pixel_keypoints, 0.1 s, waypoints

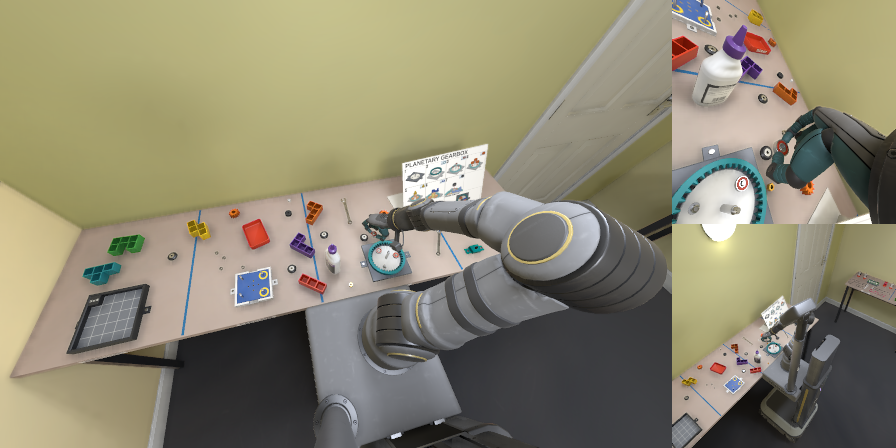R 120 34 717, 0 57 82, -73 -56 39, 9, tips 15 24 90, 15 53 92, 6 38 53. Base. Camera 715, 0 -57 -82

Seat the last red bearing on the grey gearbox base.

R546491473542526480537523473t500504498i501494497m500500500 B501499500
